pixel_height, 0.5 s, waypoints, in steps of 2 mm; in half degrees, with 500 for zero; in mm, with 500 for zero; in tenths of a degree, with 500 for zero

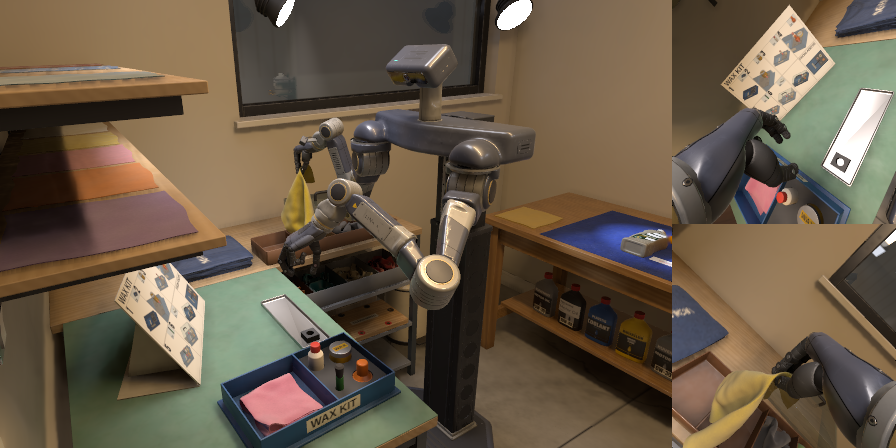R -149 443 1768, -18 97 18, -69 -25 68, 0, tips 13 38 125, 26 48 125, 4 52 126, -10 42 56, -22 42 51. L -102 536 1095, 0 100 0, 100 0 0, 40, tips 15 -19 124, 24 -74 126, 7 -75 125, -10 -40 66, -21 -39 59. Base. Camera 1576, -1 35 94, 100 3 0

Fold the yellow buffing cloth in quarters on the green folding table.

R299170566500500500500t505526490i494488495m501487492r500500500l501499500 L301269520500500500499t500500500i500500500m500500500r500500500l501500500 B500500500
